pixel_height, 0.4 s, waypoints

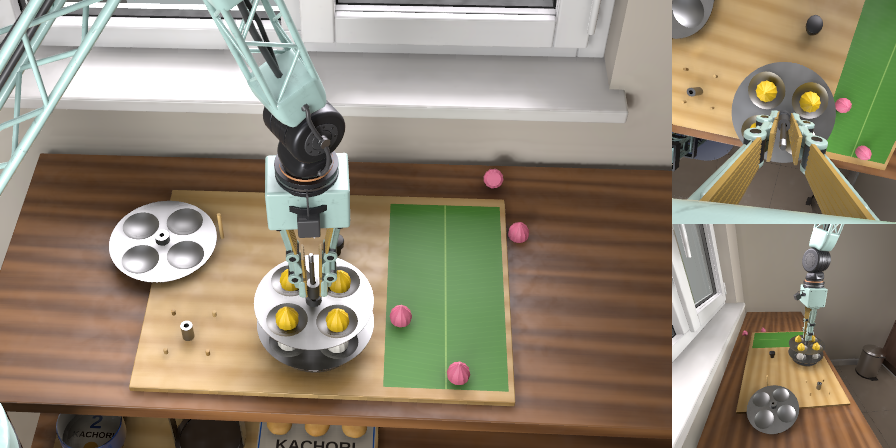R -68 1350 1087, 0 100 0, 100 0 3, 18. Base. Camera 1509, -2 75 67, 100 2 0

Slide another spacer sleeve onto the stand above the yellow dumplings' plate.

R312280156500500500515 B500500500
